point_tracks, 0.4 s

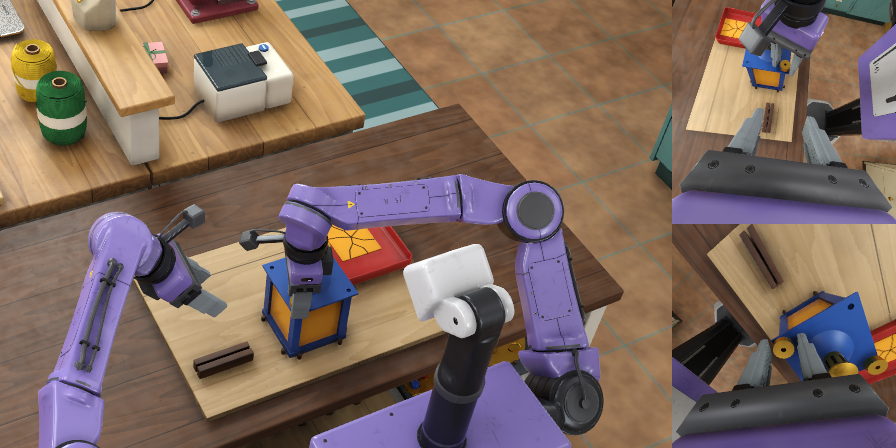R -62 126 1842, -10 69 71, -12 -72 68, 38. L -195 103 1702, 48 37 79, 44 67 -59, 56. Camera 1566, 10 -69 -71
0: (303.4, 250.3, 1.757)
1: (299.2, 313.2, 1.823)
2: (295.6, 286.2, 1.862)
10: (158.3, 263.4, 1.607)
11: (216.0, 308.8, 1.679)
12: (197.1, 273.3, 1.724)

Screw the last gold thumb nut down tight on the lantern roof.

0: (303.2, 250.0, 1.756)
1: (312.8, 306.1, 1.836)
2: (281.5, 292.4, 1.849)
10: (158.4, 263.4, 1.607)
11: (216.1, 308.8, 1.679)
12: (197.2, 273.2, 1.724)
